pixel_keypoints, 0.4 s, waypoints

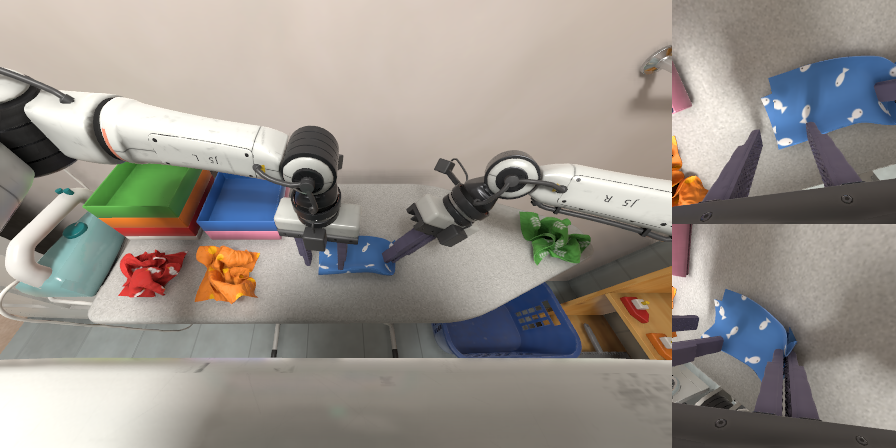R 121 71 496, -52 56 65, 84 21 50, 4. L -24 77 472, 2 58 81, 99 11 -10, 58. Base. Head 0 55. Camera 1345, 0 -57 -82

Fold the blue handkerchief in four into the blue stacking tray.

R596502500548545497558548503 L486490523507543518472536518 B500500500 E500500
